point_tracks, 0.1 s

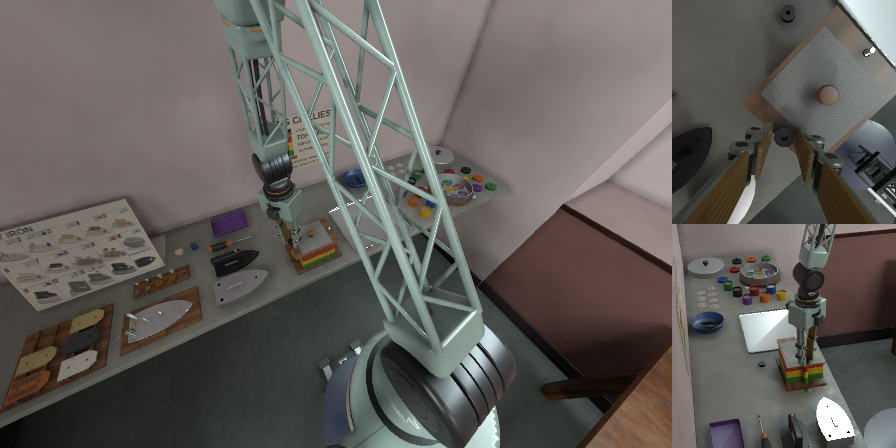R -176 57 874, 0 66 75, 90 33 -29, 36. Base. Head -28 49. Camera 838, 0 -66 -75
0: (284.7, 216.8, 0.784)
1: (283.9, 235.2, 0.882)
2: (296.0, 240.2, 0.866)
base: (0.000, 0.000, 0.000)
head: (-0.485, 0.850)

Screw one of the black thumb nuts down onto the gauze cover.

0: (284.8, 216.8, 0.784)
1: (282.9, 237.1, 0.876)
2: (297.0, 238.3, 0.872)
head: (-0.482, 0.848)
